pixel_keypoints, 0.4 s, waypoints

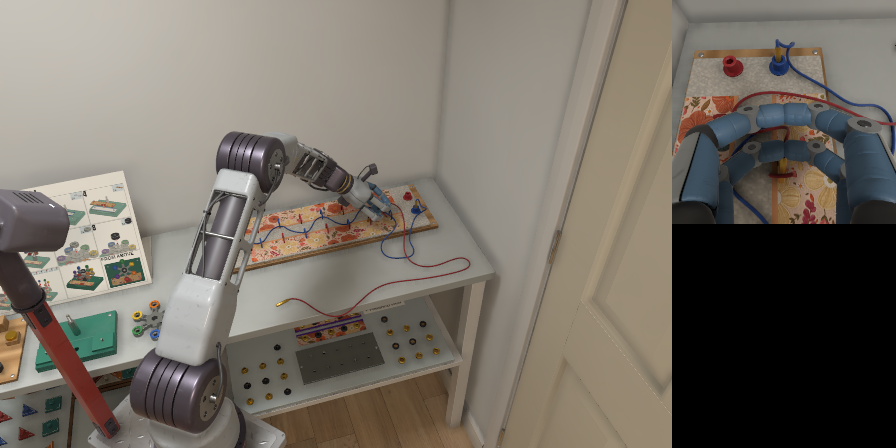R 135 -44 1580, 72 39 57, 25 62 -74, 0, tips 18 -4 131, 18 5 131, -18 6 131, -18 -6 131. Camera 1082, -5 -75 -66

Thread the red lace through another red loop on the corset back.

R517454507546478507548484507t500521481i500468469m500469470r500532470
